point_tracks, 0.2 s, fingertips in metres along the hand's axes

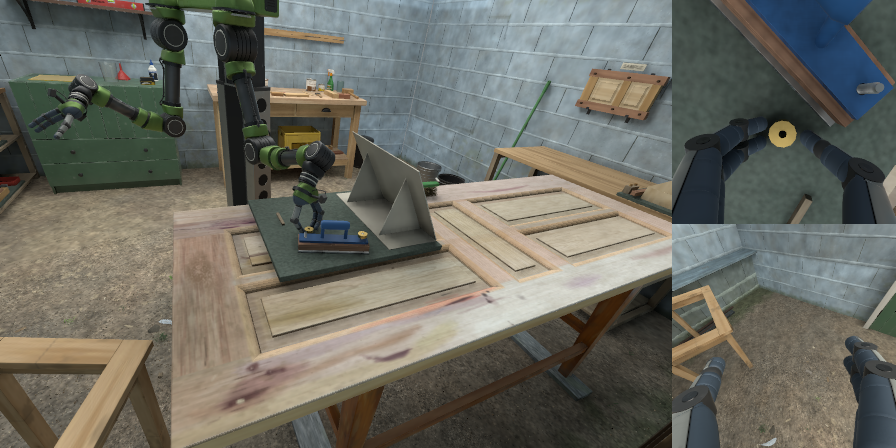R -1027 -330 1097, -45 81 -38, -88 -32 36, 126, tips 0 -75 146, 12 74 147, -12 74 147. L -93 11 1023, 3 92 40, -70 31 -65, 35, tips 0 26 145, 12 -26 146, -12 -26 146. Base. Camera 1373, 10 -86 -51
0: (72.0, 107.5, 1.143)
1: (57.1, 134.4, 1.070)
2: (35.1, 125.9, 1.124)
3 thumb: (0.000, -0.075, 0.146)
4 index: (0.012, 0.074, 0.147)
5 middle: (-0.012, 0.074, 0.147)
10: (304.5, 191.7, 0.975)
11: (300.6, 229.1, 1.005)
12: (313.3, 223.8, 1.041)
13 thumb: (0.000, 0.026, 0.145)
14 index: (0.012, -0.026, 0.146)
15 middle: (-0.012, -0.026, 0.146)
base: (0.000, 0.000, 0.000)

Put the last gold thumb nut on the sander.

0: (72.0, 107.5, 1.142)
1: (57.1, 134.3, 1.070)
2: (35.1, 125.8, 1.123)
10: (304.5, 192.1, 0.975)
11: (302.0, 228.8, 1.009)
12: (311.8, 224.8, 1.037)
13 thumb: (0.000, 0.017, 0.146)
14 index: (0.012, -0.016, 0.147)
15 middle: (-0.012, -0.016, 0.147)
